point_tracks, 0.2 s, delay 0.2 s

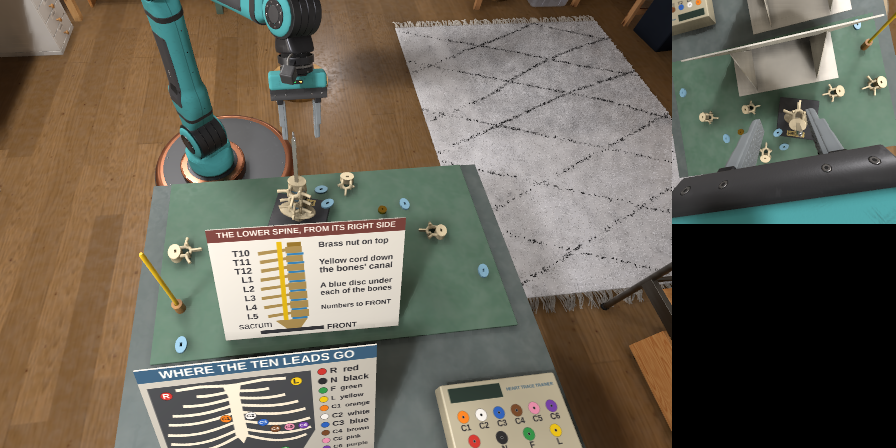R -73 -194 848, 2 85 53, -99 9 -11, 56. Base. Camera 989, 4 -53 -84
0: (295.9, 71.0, 0.785)
1: (318.0, 129.6, 0.853)
2: (282.1, 132.1, 0.844)
base: (0.000, 0.000, 0.000)

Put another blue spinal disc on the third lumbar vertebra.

0: (304.3, 97.4, 0.897)
1: (325.6, 145.3, 0.968)
2: (295.2, 150.8, 0.955)
base: (0.000, 0.000, -0.001)
